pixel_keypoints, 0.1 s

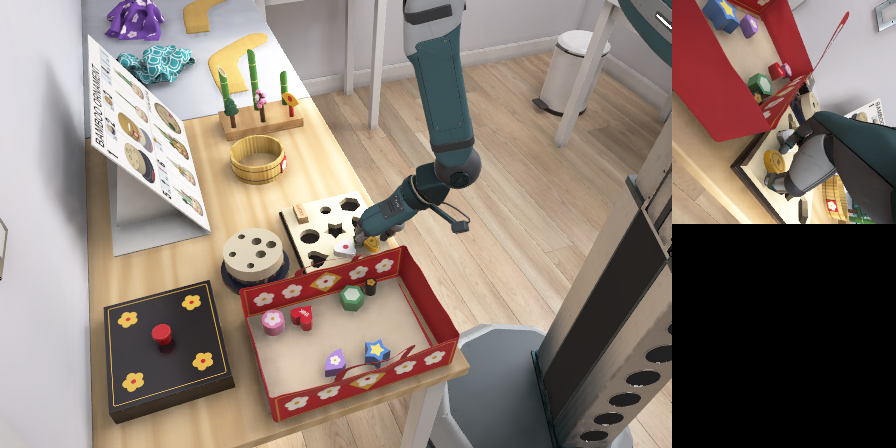R 71 30 1011, -14 41 90, -94 24 -25, 21, tips 15 22 124, 15 72 125, 6 44 70. Base. Camera 780, 0 -70 -71

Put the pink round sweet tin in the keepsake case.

R549482500546517501525527499t500500500i500500500m500500503 B500500500
